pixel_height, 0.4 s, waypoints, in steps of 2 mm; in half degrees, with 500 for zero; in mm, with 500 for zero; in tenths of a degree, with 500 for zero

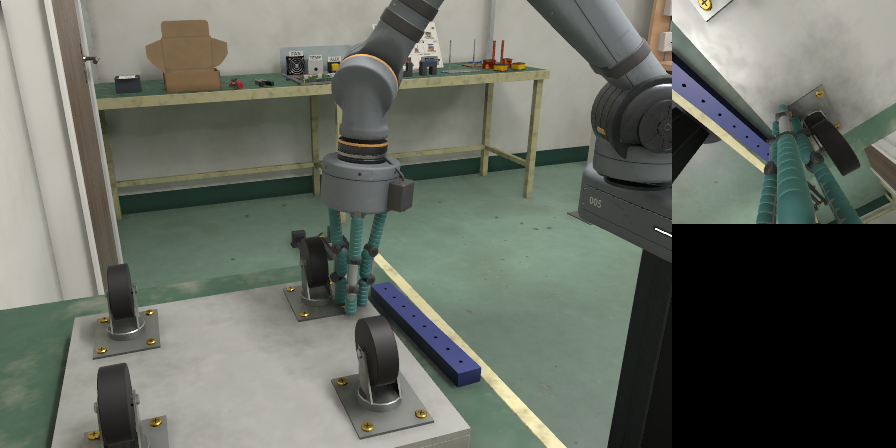R 13 389 728, -8 100 -4, -89 -9 -45, 19. Base. Camera 1215, -1 36 93, 100 2 0

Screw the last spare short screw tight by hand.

R350297413500505500481 B500499500
